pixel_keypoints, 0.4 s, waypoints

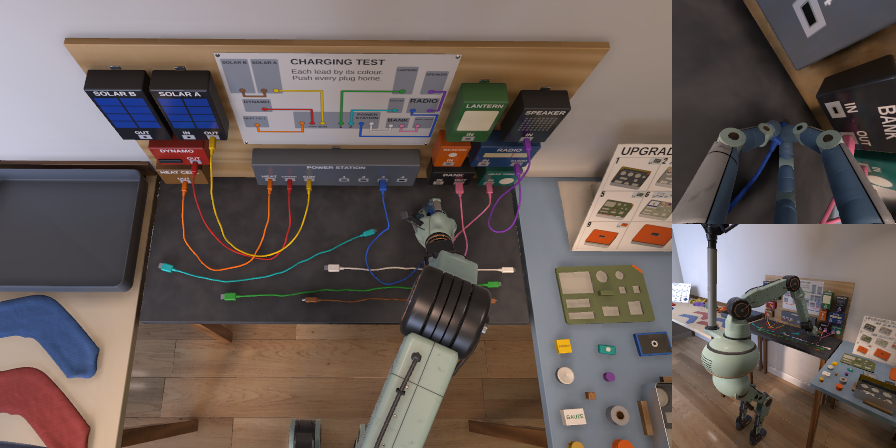R 240 -41 1187, 6 -55 84, 90 -34 -29, 5, tips 0 -13 147, 3 2 142, -11 10 147. Base. Camera 1877, 1 -35 -94

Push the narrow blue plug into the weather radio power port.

R601511482592472483598468485t500504498i505503502m502492498 B500500500
